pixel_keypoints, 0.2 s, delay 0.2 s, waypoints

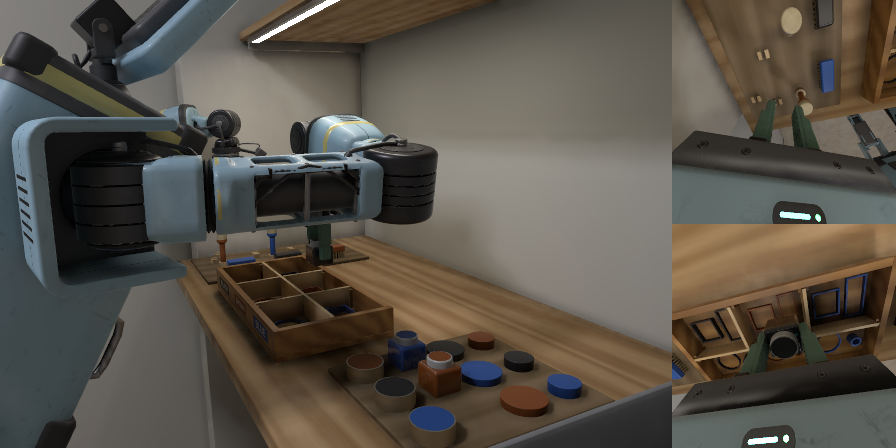R -31 50 985, 4 98 19, 42 16 -90, 41. L -268 -42 1316, 3 98 19, -3 20 -98, 24. Base. Camera 358, -4 -98 -19

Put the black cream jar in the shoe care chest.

R460434589459517581467524595 L391403500392476500396472500 B500500500
